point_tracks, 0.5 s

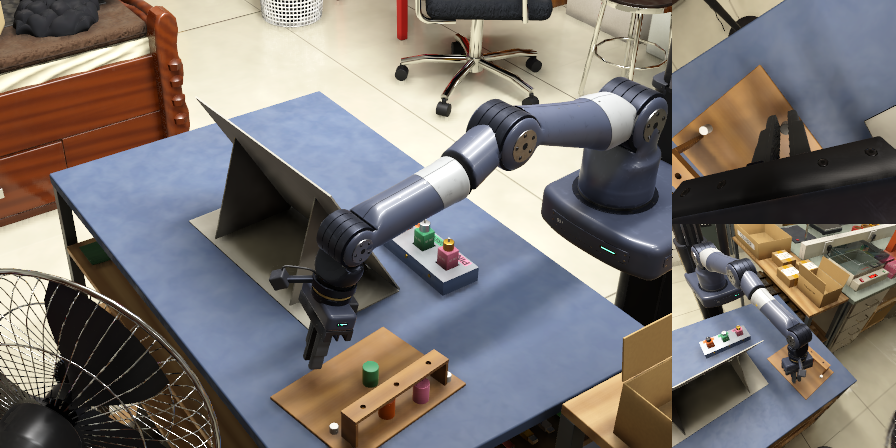R -36 211 1621, -23 85 48, -37 -53 76, 13. Base. Camera 1150, -1 -82 -57
0: (329.6, 294.3, 1.564)
1: (316.2, 362.7, 1.609)
2: (308.9, 349.7, 1.634)
base: (0.000, 0.000, 0.000)

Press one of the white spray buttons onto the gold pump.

0: (357.0, 238.4, 1.536)
1: (340.9, 307.0, 1.586)
2: (336.3, 299.4, 1.601)
